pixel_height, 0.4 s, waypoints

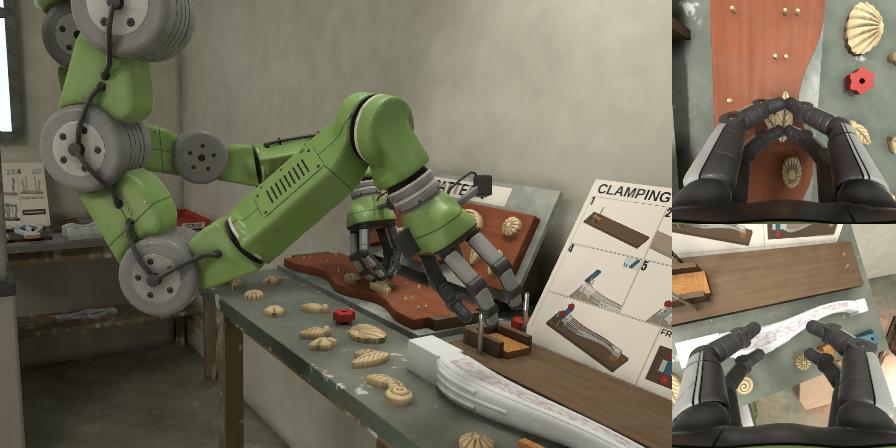R 186 228 758, 56 83 -4, 25 -22 -94, 50, tips 18 -33 146, 18 33 147, -18 33 147, -18 -33 147. L 92 306 1208, 19 93 -31, -86 1 -51, 0, tips 19 7 146, 18 -6 146, -18 -6 145, -18 7 145. Base. Camera 371, 0 17 99, 100 -2 0

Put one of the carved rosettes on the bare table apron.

R487304142500500500499t500501501i500500500m500500500r500500500 L352250106507509501540t500521500i500478501m500478501r500521501 B500500500
